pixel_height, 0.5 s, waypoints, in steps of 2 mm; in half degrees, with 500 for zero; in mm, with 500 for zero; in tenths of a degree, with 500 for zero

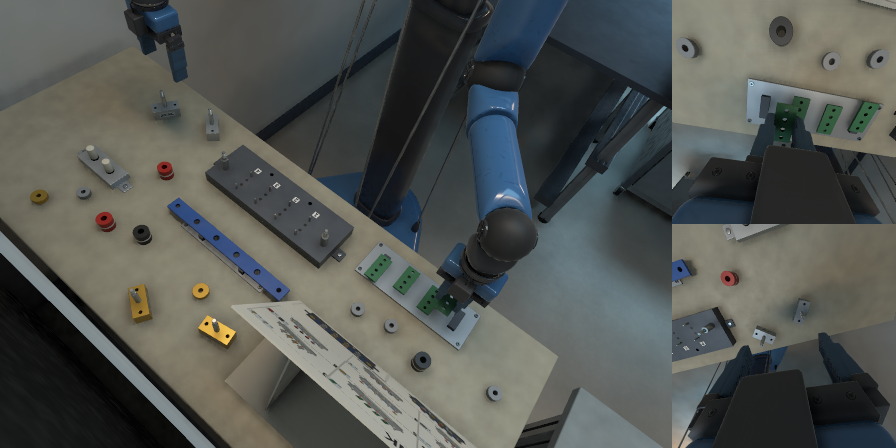R -269 606 746, 0 100 0, -72 0 69, 94. L 304 711 312, 0 100 -1, -78 1 62, 27. Base. Camera 1588, 11 84 53, 99 -13 0

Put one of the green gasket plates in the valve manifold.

R163059491 L364241450500500501490 B500500500
